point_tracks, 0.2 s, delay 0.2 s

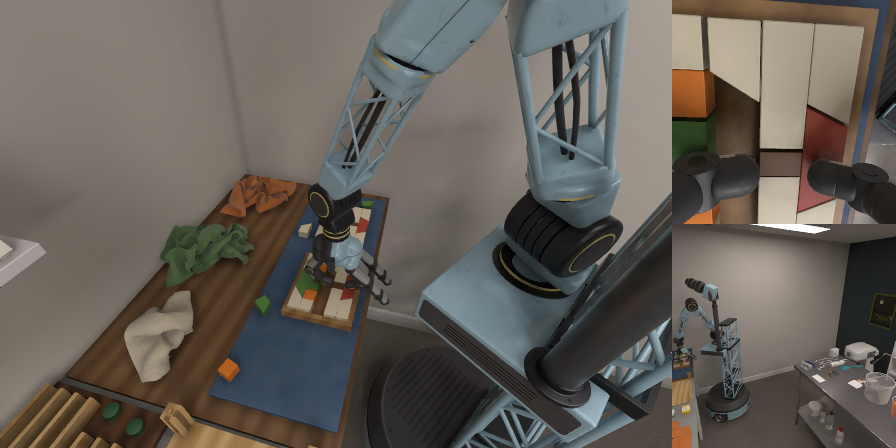R 8 156 795, 4 77 64, 97 12 -20, 30, tips 0 -28 158, 30 119 161, 0 25 160, -30 119 161. Camera 687, 3 -76 -65
0: (336.5, 250.7, 0.718)
1: (328.8, 282.1, 0.800)
2: (347.6, 285.2, 0.790)
3: (0.000, -0.028, 0.158)
4: (0.030, 0.119, 0.161)
5: (0.000, 0.025, 0.160)
6: (-0.030, 0.119, 0.161)

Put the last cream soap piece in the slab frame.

0: (334.8, 241.0, 0.709)
1: (327.0, 274.4, 0.789)
2: (346.5, 275.6, 0.784)
4: (0.030, 0.124, 0.157)
5: (0.000, 0.026, 0.160)
6: (-0.030, 0.124, 0.158)
